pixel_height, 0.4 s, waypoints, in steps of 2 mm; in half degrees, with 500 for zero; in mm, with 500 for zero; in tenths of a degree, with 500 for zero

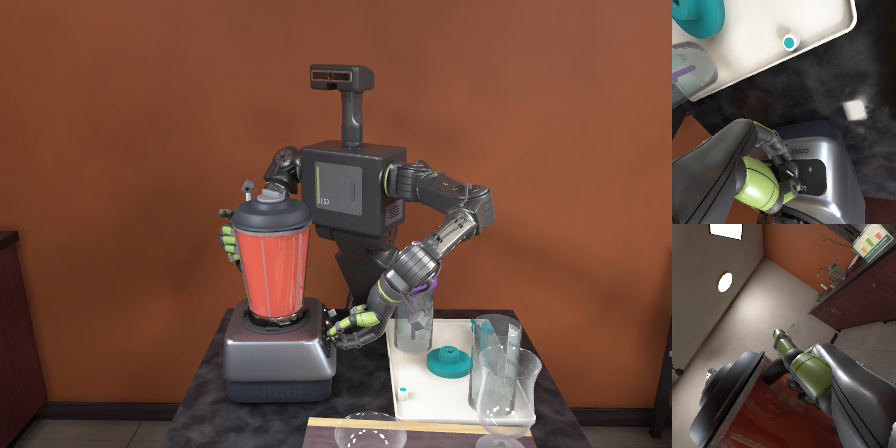R -172 375 1066, 61 -17 -78, -79 -4 -61, 0, tips 66 94 79, 22 45 70, 5 42 62, -12 42 65, -29 49 74. L -6 558 975, -93 37 -1, -32 -81 -50, 22, tips 18 -30 124, 23 -67 125, 6 -67 124, -10 -43 56, -22 -42 51. Base. Camera 1604, 0 31 95, 100 1 0

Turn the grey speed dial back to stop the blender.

R253235614501500500500t498501500i500500497m500501498r500501498l500499499 L336335523528482496485t500495498i500503499m500503499r500500500l500500500 B500500500
